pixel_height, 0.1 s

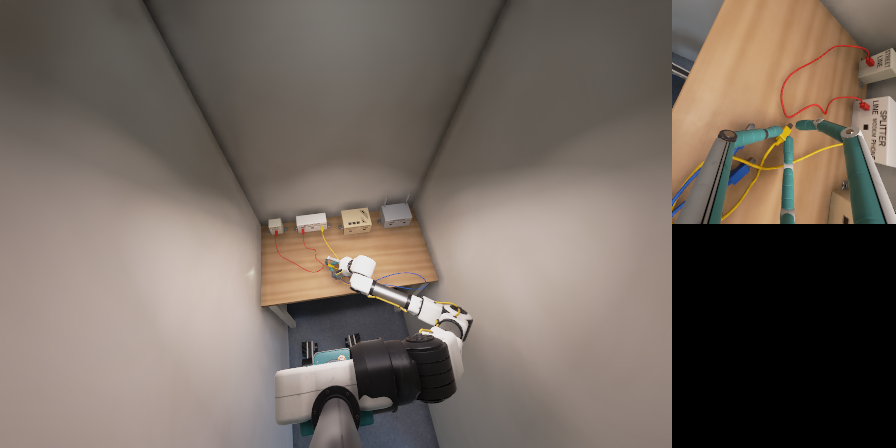R -29 1191 453, -48 82 32, 10 -31 94, 19, tips 0 -9 200, 23 14 200, -5 11 199. Base. Camera 1226, 0 86 51, 100 0 0

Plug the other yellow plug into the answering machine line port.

R330264033504512505485t500509497i500500500m505489497 B500500500
